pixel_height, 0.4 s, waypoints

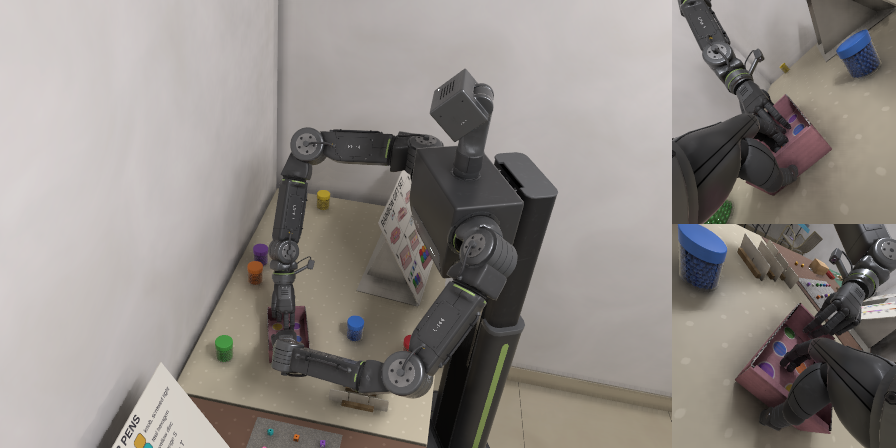R -54 1318 1336, -2 100 8, 10 8 -99, 59, tips 13 3 104, 20 75 105, 5 76 105, -8 34 56, -18 33 50. L -43 1307 1201, -3 97 26, 10 26 -96, 17, tips 13 -27 103, 20 -56 105, 5 -57 104, -8 -34 53, -18 -33 47. Base. Camera 1335, 4 59 81, 100 -6 0

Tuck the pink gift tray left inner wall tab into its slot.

R287321009503500499506t500500500i500500500m500510501r500500500l500500499 L288353028500500500483t501489497i499508498m500507499r500499498l500499498 B500500500
